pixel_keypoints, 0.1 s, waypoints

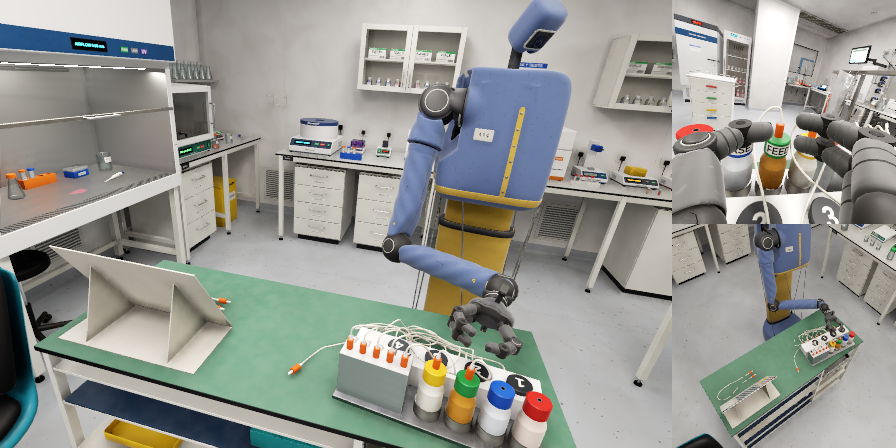R 315 264 792, -53 29 -79, -83 -37 42, 24, tips 0 -24 158, 15 23 160, -15 23 160. Base. Camera 718, 6 -92 -38

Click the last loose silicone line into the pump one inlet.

R650626510649672513632659509t500500500i500500500m500500500 B500500500
